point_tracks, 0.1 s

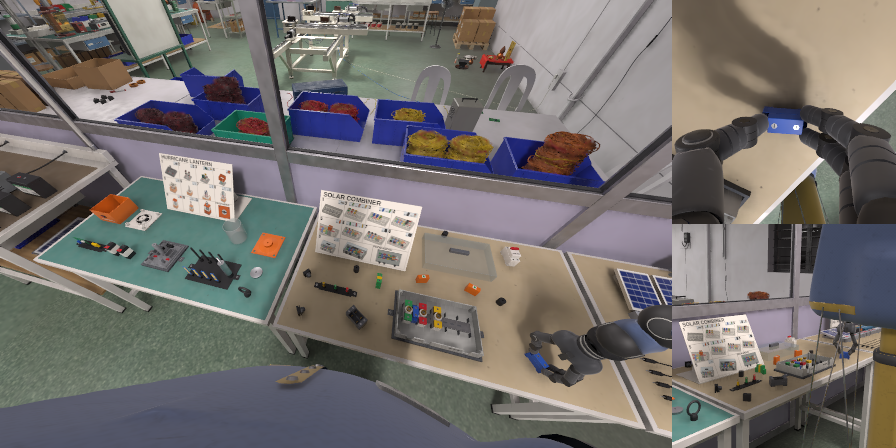R 681 446 738, 0 64 77, 30 73 -61, 36, tips 0 -29 176, 15 28 177, -15 30 178. Base. Camera 905, -1 -64 -76
0: (571.2, 351.1, 0.646)
1: (534.7, 349.5, 0.755)
2: (549.4, 368.1, 0.720)
3: (0.000, -0.029, 0.176)
4: (0.015, 0.028, 0.177)
5: (-0.015, 0.030, 0.178)
base: (0.000, 0.000, 0.000)

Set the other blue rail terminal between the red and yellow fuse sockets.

0: (574.5, 349.9, 0.636)
1: (539.0, 350.8, 0.740)
2: (550.0, 364.6, 0.715)
3: (0.000, -0.025, 0.175)
4: (0.015, 0.026, 0.177)
5: (-0.015, 0.025, 0.177)
